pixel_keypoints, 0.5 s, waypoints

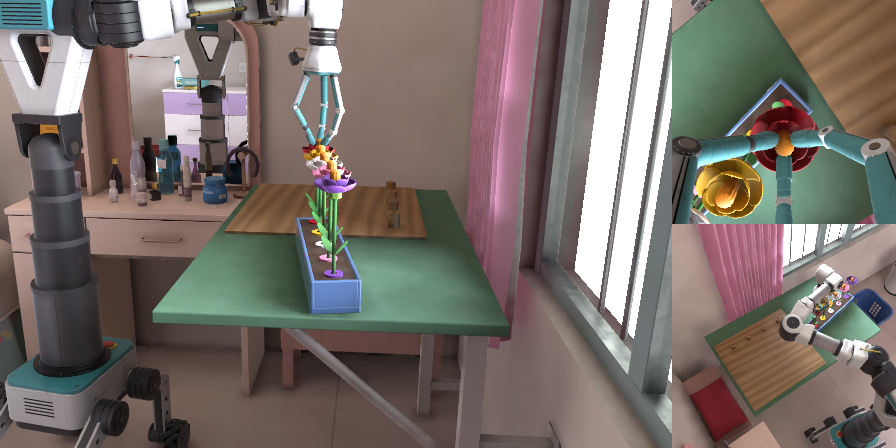R -39 -186 1407, -5 95 30, 93 -6 37, 13, tips 0 -12 199, 11 7 199, -11 7 199. Base. Camera 1253, 2 -96 -28

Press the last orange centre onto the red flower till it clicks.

R482292499472373503488374498t500499500i501500500m499501500 B500500500
